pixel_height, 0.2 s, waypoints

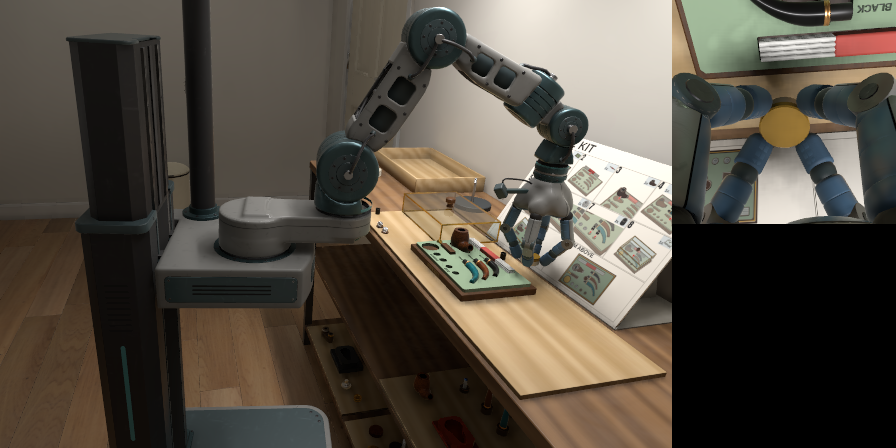R 421 410 925, 0 100 0, 55 0 83, 32, tips 0 -25 158, 26 0 158, 0 26 158, -26 0 157. Base. Camera 474, 2 37 93, 100 -6 0

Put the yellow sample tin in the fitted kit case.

R508236090500508500485t500503499i496500499m500495499r502500499 B500500500
